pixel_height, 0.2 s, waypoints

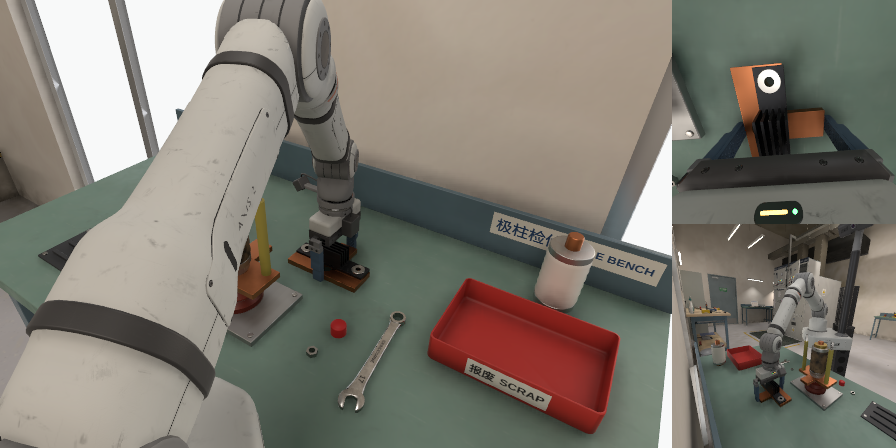R 1 581 730, 0 100 0, 56 0 83, 110. Base. Camera 594, 0 56 83, 100 0 0

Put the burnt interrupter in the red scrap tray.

R333251029
